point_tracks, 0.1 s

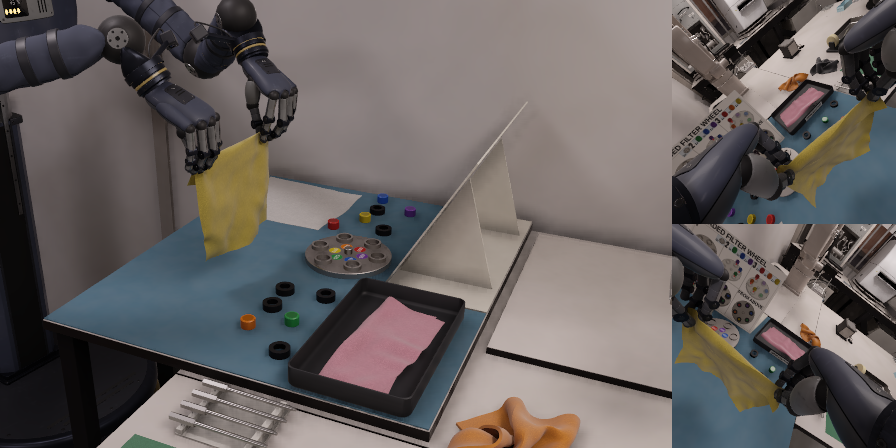R -219 -101 1225, 2 87 50, 93 16 -32, 0, tips 16 42 124, 21 56 125, 3 51 125, -13 48 121, -27 51 109. L -128 -161 1363, -8 93 35, -75 -29 60, 0, tips 15 -35 123, 20 -49 125, 4 -48 124, -13 -47 122, -28 -49 109. Base. Camera 670, 2 -91 -41
0: (191.0, 90.0, 1.165)
1: (194.3, 160.0, 1.228)
2: (205.2, 161.6, 1.222)
3: (0.016, 0.042, 0.124)
4: (0.021, 0.056, 0.125)
5: (0.003, 0.051, 0.125)
6: (-0.013, 0.048, 0.121)
7: (-0.027, 0.051, 0.109)
10: (267.2, 66.5, 1.321)
11: (260.1, 132.5, 1.369)
12: (267.7, 134.9, 1.357)
13: (0.015, -0.035, 0.123)
14: (0.020, -0.049, 0.125)
15: (0.004, -0.048, 0.124)
16: (-0.013, -0.047, 0.122)
17: (-0.028, -0.049, 0.109)
base: (0.000, 0.000, 0.000)

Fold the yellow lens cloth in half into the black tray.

0: (191.7, 86.3, 1.159)
1: (194.9, 156.8, 1.222)
2: (205.9, 158.4, 1.216)
3: (0.017, 0.052, 0.120)
4: (0.020, 0.052, 0.123)
5: (0.004, 0.048, 0.124)
7: (-0.027, 0.050, 0.109)
10: (267.4, 62.7, 1.318)
11: (259.8, 129.1, 1.364)
12: (267.6, 131.5, 1.352)
13: (0.016, -0.044, 0.120)
14: (0.020, -0.044, 0.123)
15: (0.005, -0.047, 0.123)
16: (-0.013, -0.048, 0.122)
